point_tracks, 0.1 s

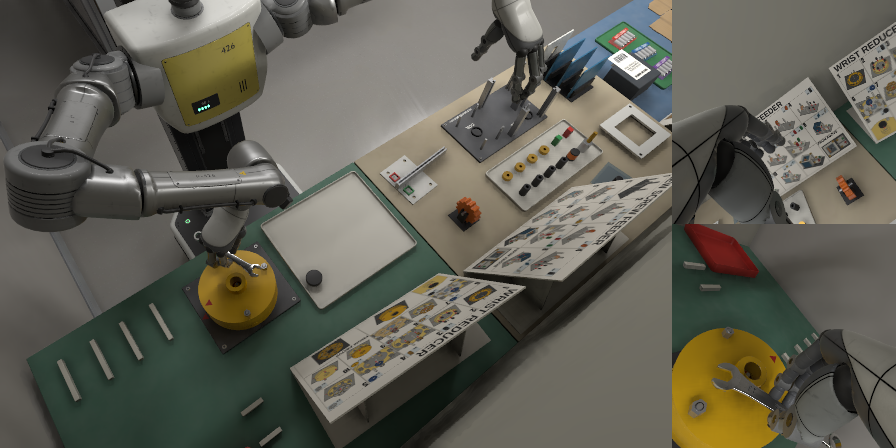R -234 67 981, -15 45 88, -53 72 -46, 9, tips 16 37 134, 26 62 135, 7 62 135, -11 46 60. L 309 -287 865, -4 46 89, -60 -72 35, 104, tips 9 10 133, 25 -112 135, 7 -113 135, -11 -113 131. Base. Camera 1025, 4 -46 -88
0: (223.9, 229.5, 0.875)
1: (231.9, 248.7, 0.987)
2: (223.5, 258.5, 0.974)
3: (0.016, 0.037, 0.134)
4: (0.026, 0.062, 0.135)
5: (0.007, 0.062, 0.135)
6: (-0.011, 0.046, 0.060)
10: (520.9, 20.3, 0.759)
11: (472.8, 55.0, 0.887)
12: (519.3, 94.0, 0.844)
13: (0.009, 0.010, 0.133)
14: (0.025, -0.112, 0.135)
15: (0.007, -0.113, 0.135)
16: (-0.011, -0.113, 0.131)
base: (0.000, 0.000, 0.000)

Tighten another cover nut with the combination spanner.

0: (227.2, 219.0, 0.886)
1: (234.1, 239.8, 0.997)
2: (227.2, 245.6, 0.988)
3: (0.013, 0.054, 0.128)
4: (0.024, 0.054, 0.132)
5: (0.007, 0.055, 0.132)
6: (-0.011, 0.046, 0.061)
10: (520.9, 20.2, 0.759)
11: (472.7, 54.9, 0.887)
12: (519.2, 93.9, 0.844)
